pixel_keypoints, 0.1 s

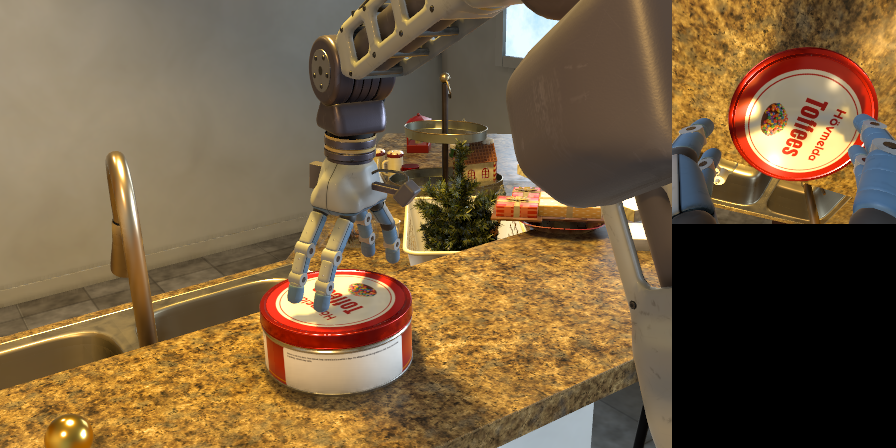R 13 62 928, -2 93 36, -55 29 -78, 126, tips 18 -81 142, 18 80 143, -18 80 143, -18 -80 143. Camera 477, -5 -94 -34

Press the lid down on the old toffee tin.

R512435500540545500476607500t500498499i500502499m500502499r500498499
